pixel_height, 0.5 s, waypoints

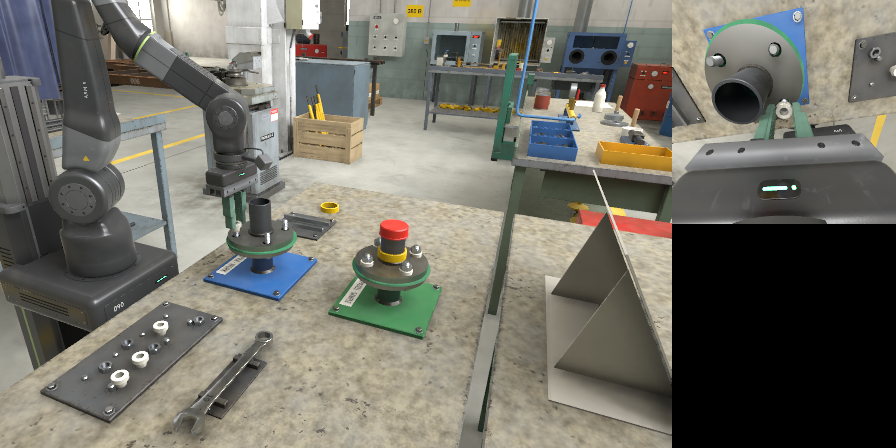R -205 387 891, 0 100 0, -46 0 -89, 24. Base. Camera 523, 1 40 92, 100 -3 0

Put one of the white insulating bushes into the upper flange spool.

R235230112500492500476 B500499500
